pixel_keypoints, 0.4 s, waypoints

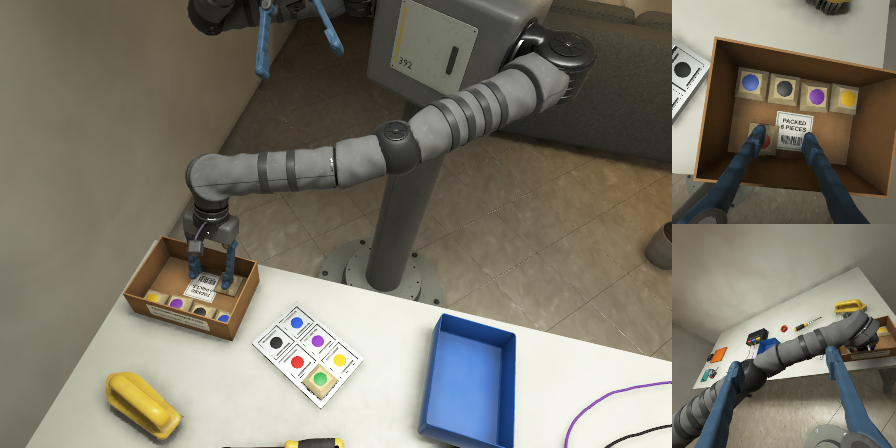R -64 -279 733, 16 98 -13, -94 19 30, 124. L -268 110 928, -18 78 60, -95 -28 9, 57. Camera 853, 7 -62 -78

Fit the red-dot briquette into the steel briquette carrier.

R452158500 L387519489371577489405592487
